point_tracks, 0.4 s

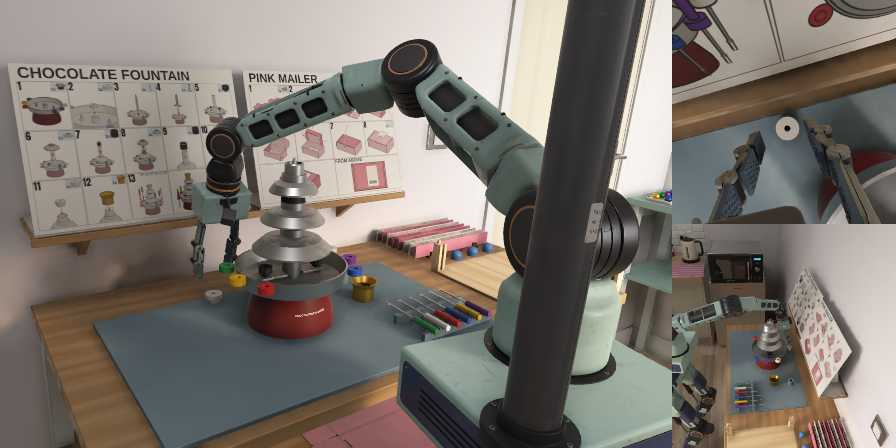R -251 83 1131, -21 84 50, 82 -13 56, 52. Base. Camera 1358, 5 -95 -29
0: (218.7, 214.0, 1.071)
1: (195.9, 266.8, 1.111)
2: (228.8, 260.7, 1.151)
base: (0.000, 0.000, 0.000)

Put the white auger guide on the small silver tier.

0: (221.2, 220.2, 1.071)
1: (197.7, 272.2, 1.112)
2: (230.5, 266.1, 1.152)
